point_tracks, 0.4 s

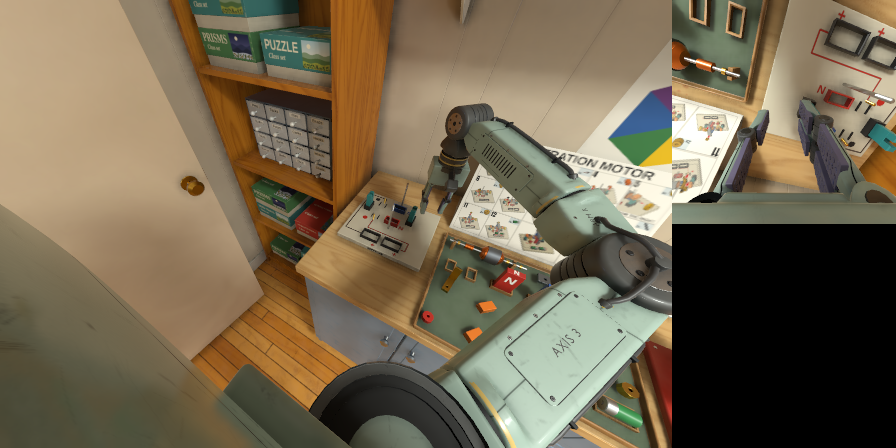R 286 -53 664, 0 69 73, -97 -18 16, 38. Base. Camera 560, 0 -69 -72
0: (446.3, 170.6, 0.577)
1: (441.8, 206.9, 0.660)
2: (421.5, 203.7, 0.669)
base: (0.000, 0.000, 0.000)

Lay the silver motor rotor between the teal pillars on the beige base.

0: (486.1, 185.1, 0.541)
1: (476.4, 216.3, 0.638)
2: (453.3, 223.9, 0.617)
